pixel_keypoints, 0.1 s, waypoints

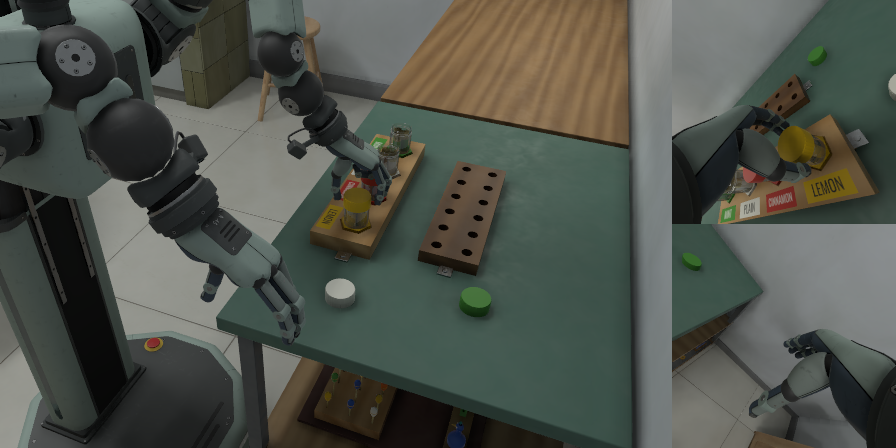R -85 83 602, -3 79 61, 93 24 -27, 81, tips 13 -10 103, 18 89 104, 3 90 105, -11 90 102. L 38 -48 1014, -2 80 60, -100 -6 4, 55, tips 13 -5 104, 20 -73 105, 5 -73 105, -8 -34 55. Base. Camera 667, 3 -79 -61

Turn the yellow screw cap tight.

R406481498371604498460645498 L523364496502467479538447516t500500500i500500500m500499500r500500500 B500499500
